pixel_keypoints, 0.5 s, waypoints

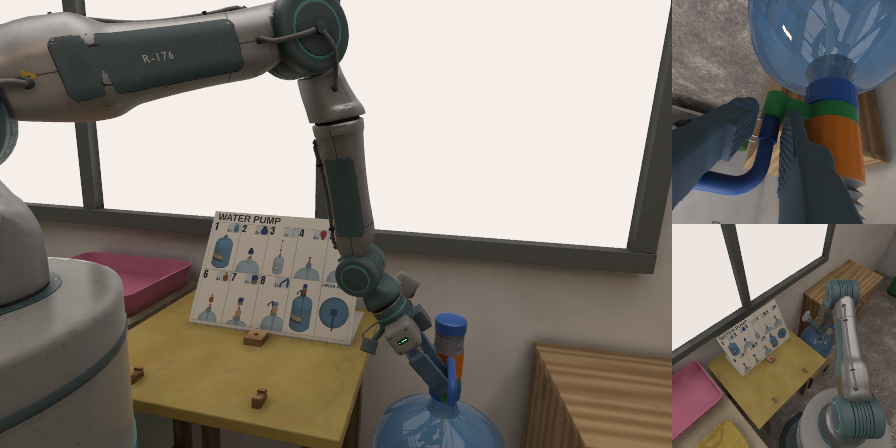R 191 276 716, 59 80 10, 13 -22 97, 24. Base. Camera 465, 3 -98 -21

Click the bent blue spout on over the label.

R542594485
